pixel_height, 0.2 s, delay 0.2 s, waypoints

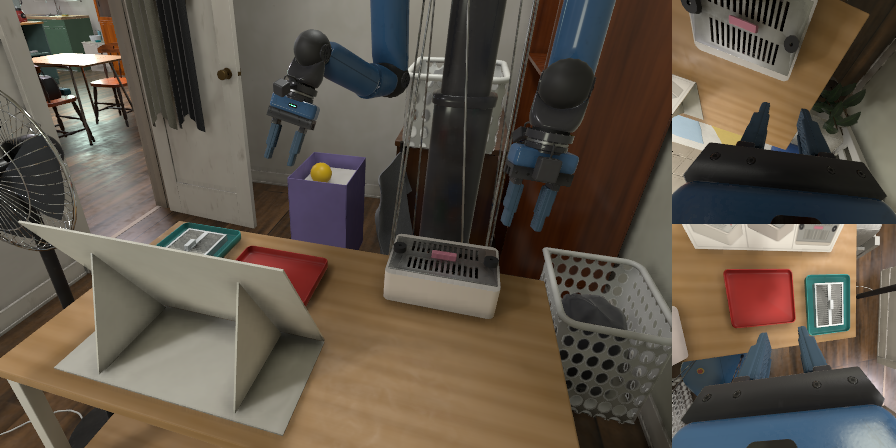R -118 311 841, -32 91 -26, -94 -27 20, 40. L 319 346 626, -14 98 -16, 98 12 -16, 40. Base. Camera 562, 0 49 87, 100 0 0

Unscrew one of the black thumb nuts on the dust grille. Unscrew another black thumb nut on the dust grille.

R322174224516480490500 L512219203496584483500 B500500500
